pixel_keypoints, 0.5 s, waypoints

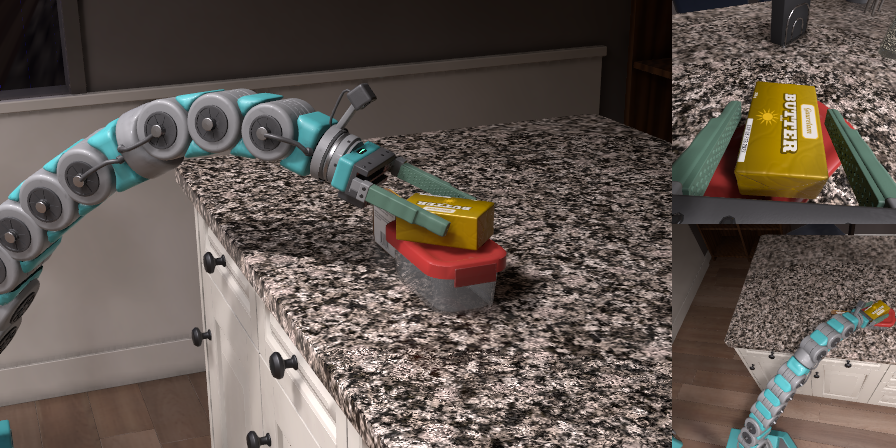R 133 -12 1244, 85 44 -28, -44 31 -85, 80. Camera 1409, -3 -94 -33

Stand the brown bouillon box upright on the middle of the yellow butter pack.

R500348541595403522560426539
